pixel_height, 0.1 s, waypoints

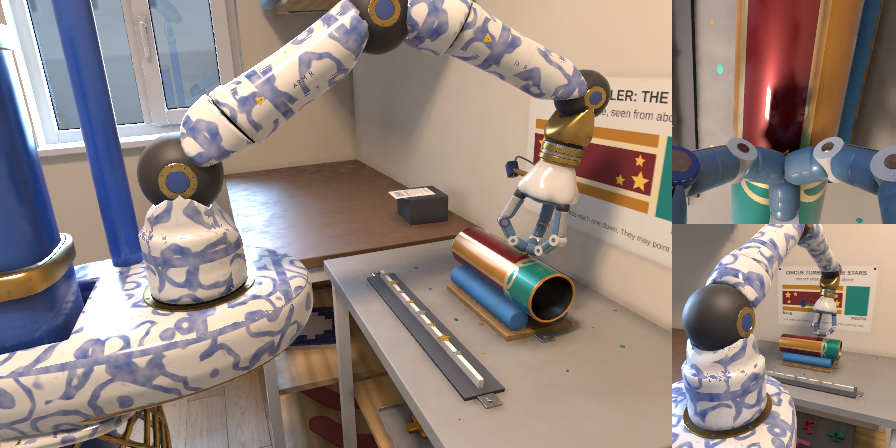R 293 309 723, -26 97 1, 95 26 -16, 0, tips 0 -7 134, 7 4 133, -7 4 134. Base. Camera 429, -2 32 95, 100 6 0

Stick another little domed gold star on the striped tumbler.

R525248124500500500501t500502498i497498498m504497497 B501500500
